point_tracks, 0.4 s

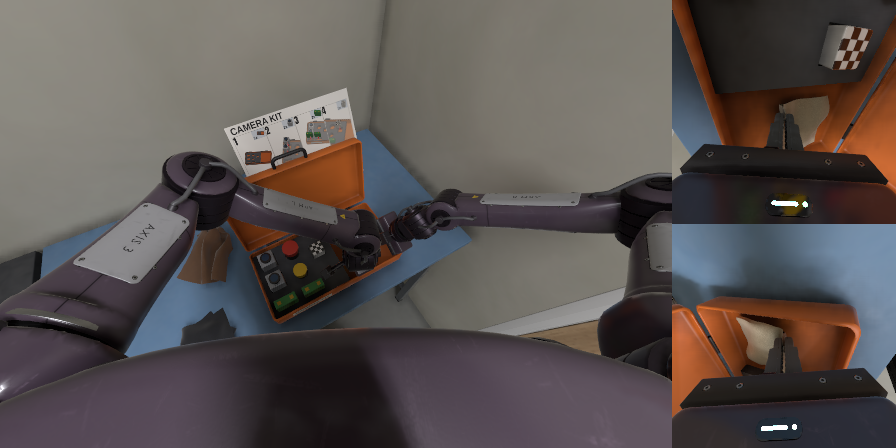R 125 51 765, -37 27 89, 45 89 -8, 3. L 51 87 744, -1 9 100, -45 -89 8, 3. Base. Head -3 58. Camera 725, 0 -52 -85
0: (397.5, 230.2, 0.658)
1: (373.0, 236.0, 0.766)
2: (376.4, 242.6, 0.764)
10: (355.2, 252.8, 0.624)
11: (350.1, 248.1, 0.745)
12: (353.5, 254.8, 0.743)
base: (0.000, 0.000, 0.000)
head: (-0.049, 1.019)

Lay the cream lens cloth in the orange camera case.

0: (401.9, 237.6, 0.655)
1: (376.3, 241.9, 0.763)
2: (379.9, 248.9, 0.761)
10: (359.6, 260.6, 0.621)
11: (353.3, 254.0, 0.741)
12: (356.9, 261.3, 0.740)
head: (-0.049, 1.018)
